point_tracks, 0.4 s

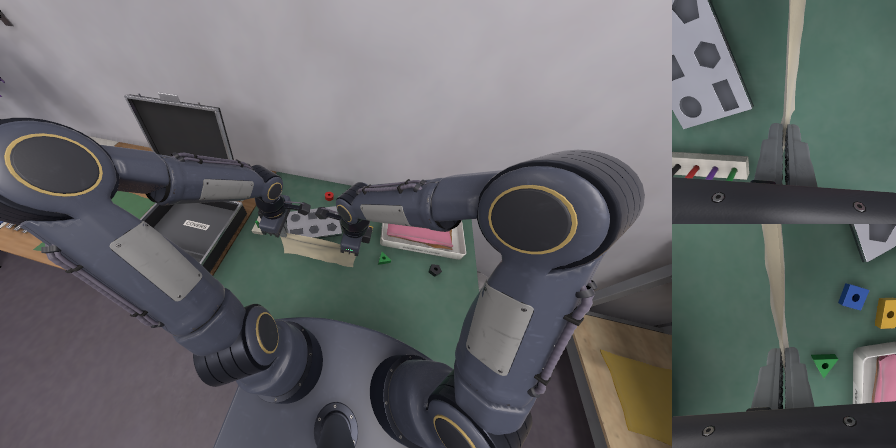R 49 70 669, 2 51 86, 25 -83 49, 2. L -162 25 701, 1 52 85, -25 83 -50, 2. Base. Head 14 54. Camera 1576, 0 -58 -81
0: (353.4, 226.4, 0.566)
1: (350.7, 250.0, 0.664)
2: (352.3, 243.3, 0.675)
10: (273.3, 209.0, 0.599)
11: (281.5, 234.2, 0.696)
12: (284.1, 228.1, 0.707)
base: (0.000, 0.000, 0.000)
head: (0.243, 0.948)

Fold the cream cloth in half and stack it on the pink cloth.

0: (378.7, 218.3, 0.577)
1: (372.5, 241.2, 0.677)
2: (373.6, 235.1, 0.687)
10: (298.2, 202.0, 0.610)
11: (303.5, 226.8, 0.709)
12: (305.6, 220.8, 0.720)
head: (0.244, 0.946)
